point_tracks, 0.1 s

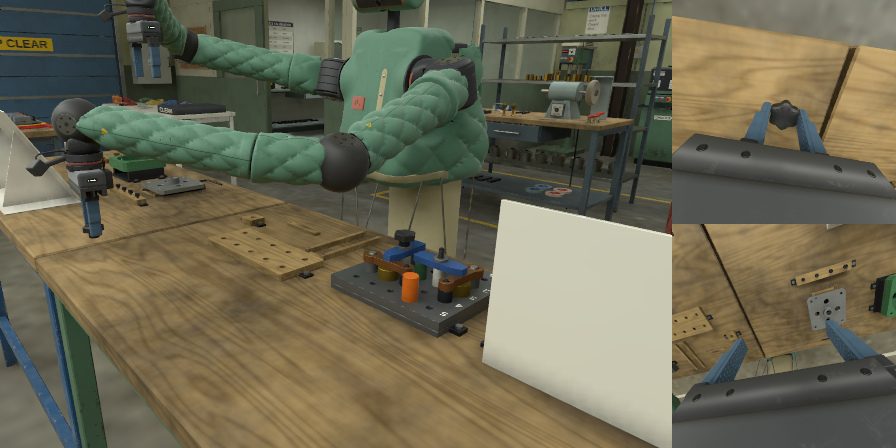R -488 -392 1262, -1 95 31, -64 -24 73, 110. L -490 6 982, -2 95 30, -60 -25 76, 36. Base. Camera 382, 1 -95 -31
0: (141.3, 21.6, 1.225)
1: (156.0, 72.0, 1.214)
2: (137.8, 71.2, 1.309)
10: (84.0, 167.4, 0.946)
11: (89.1, 222.7, 1.003)
12: (95.4, 229.7, 0.961)
base: (0.000, 0.000, 0.000)

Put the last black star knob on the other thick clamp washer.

0: (141.4, 21.6, 1.224)
1: (156.0, 72.0, 1.214)
2: (137.8, 71.2, 1.308)
10: (107.2, 164.3, 0.926)
11: (110.7, 221.6, 0.979)
12: (120.5, 226.8, 0.949)
base: (0.000, 0.000, -0.001)
